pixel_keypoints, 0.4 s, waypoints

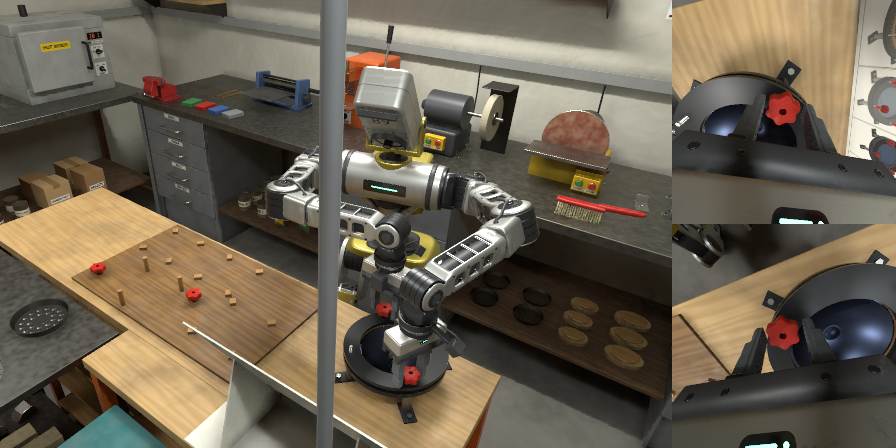R 112 193 1103, -3 86 51, 75 35 -56, 46. L 143 292 938, -3 86 51, -86 24 -45, 46. Base. Camera 823, 3 -86 -51

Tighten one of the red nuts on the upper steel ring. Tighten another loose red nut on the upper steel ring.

R552560500533627479561622522 L579653500571742485572704514 B500500500
